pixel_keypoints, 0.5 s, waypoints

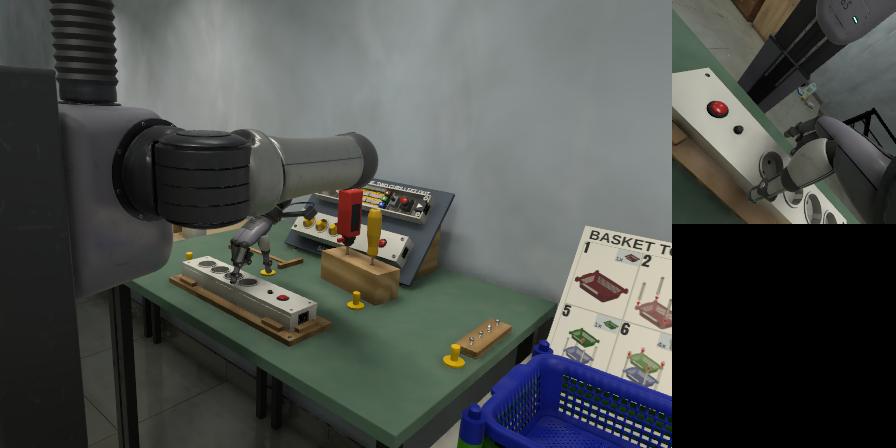R -171 100 988, -3 97 22, -65 15 -75, 54, tips 13 -6 104, 13 84 105, 5 37 62, -9 33 55. Base. Camera 433, 5 -96 -26

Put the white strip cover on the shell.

R418503499430583500403595506t499506500i500495500m500500501r500500500 B500500500
